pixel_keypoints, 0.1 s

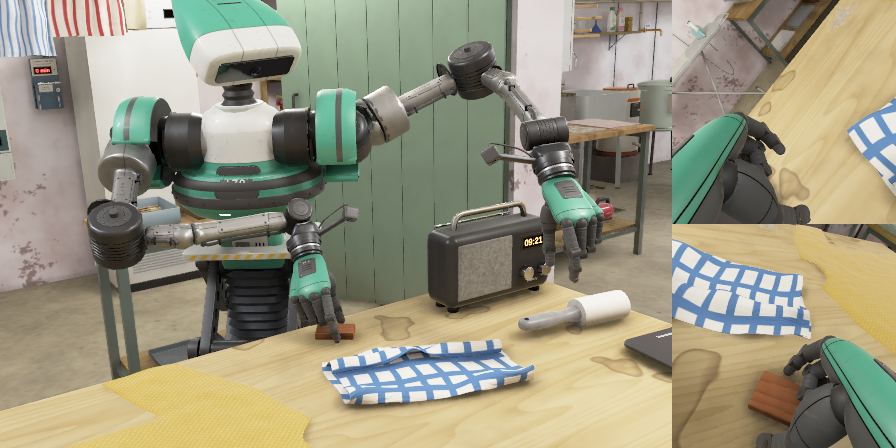R 3 185 1264, 38 90 20, -10 26 -96, 45, tips 15 6 125, 15 89 125, 6 43 74, -10 40 66, -22 39 60. L 356 66 1101, 4 96 26, -19 -25 95, 39, tips 15 -10 125, 15 -84 125, 6 -43 74, -10 -40 66, -21 -39 60. Camera 1396, -4 -97 -25

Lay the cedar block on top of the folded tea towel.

R476566501502642503499666498t500500500i500500500m500500500r500500500l500500500 L726450500715553498731569502t500500500i500500500m500500500r500500499l500500499
